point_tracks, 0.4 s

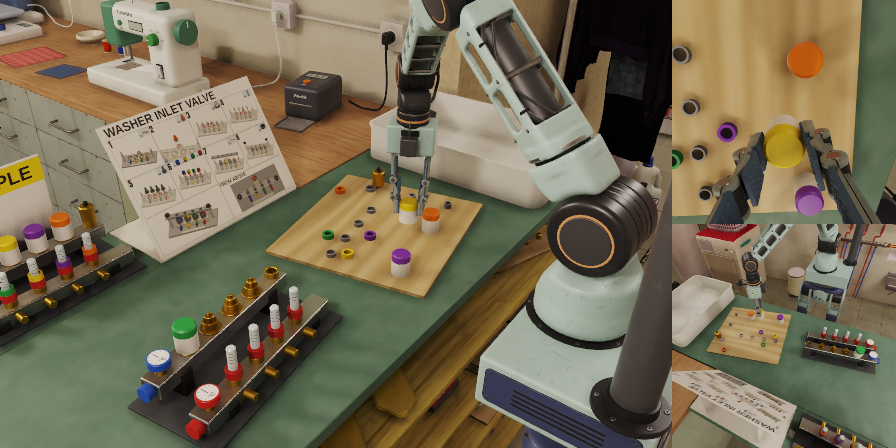R 152 -44 1338, 2 86 51, 97 11 -22, 36. Base. Camera 765, -1 -85 -52
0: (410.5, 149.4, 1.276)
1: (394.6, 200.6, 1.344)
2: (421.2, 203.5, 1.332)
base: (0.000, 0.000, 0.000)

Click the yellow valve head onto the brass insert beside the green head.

0: (377.8, 152.3, 1.208)
1: (371.7, 207.1, 1.272)
2: (381.6, 208.2, 1.268)
